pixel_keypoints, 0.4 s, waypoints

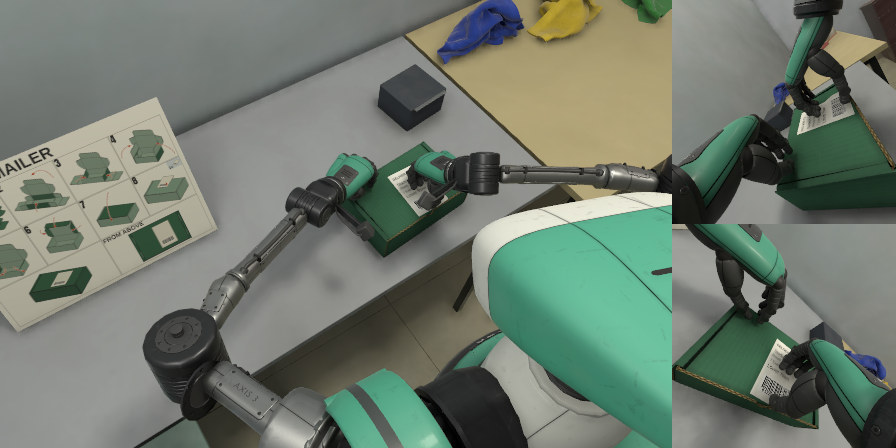R 182 -64 1093, 1 47 88, -52 -75 41, 40, tips 15 20 125, 21 74 125, 4 74 125, -12 75 122, -27 77 109. L 59 -77 1091, 18 16 97, -55 84 -4, 6, tips 15 -37 124, 21 -58 126, 4 -58 125, -12 -58 122, -28 -61 109. Base. Camera 1777, 2 -52 -85

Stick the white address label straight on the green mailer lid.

R595405503592465507579440501t500507500i501493501m500495500r499493500l500491500 L519424506522458505532436505t501513502i500500500m500500500r500500500 B500500500
